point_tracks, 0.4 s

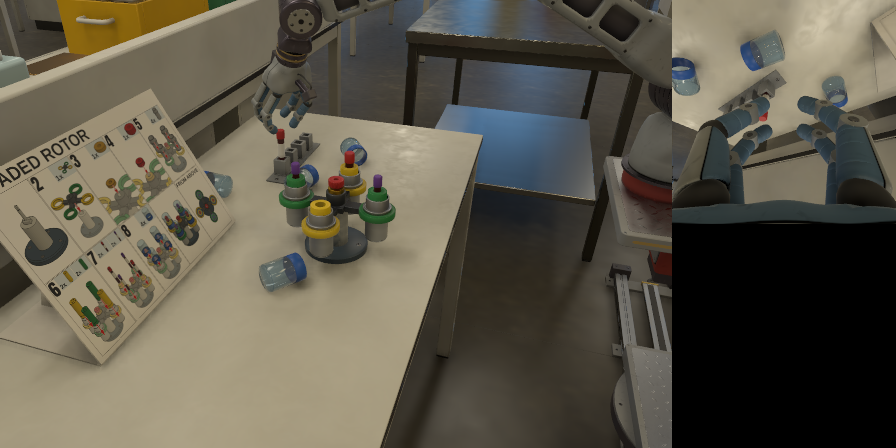R -118 -218 1180, -22 63 75, -80 33 -51, 30, tips 19 -23 146, 18 23 146, -18 23 147, -18 -23 147. Base. Camera 601, 0 -85 -52
0: (287.3, 70.6, 1.090)
1: (288.4, 115.6, 1.193)
2: (268.0, 121.2, 1.167)
3: (0.019, -0.023, 0.146)
4: (0.018, 0.023, 0.146)
5: (-0.018, 0.023, 0.147)
6: (-0.018, -0.023, 0.147)
base: (0.000, 0.000, 0.000)

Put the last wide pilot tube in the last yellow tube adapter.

0: (284.2, 67.4, 1.176)
1: (283.3, 109.9, 1.277)
2: (265.1, 115.4, 1.249)
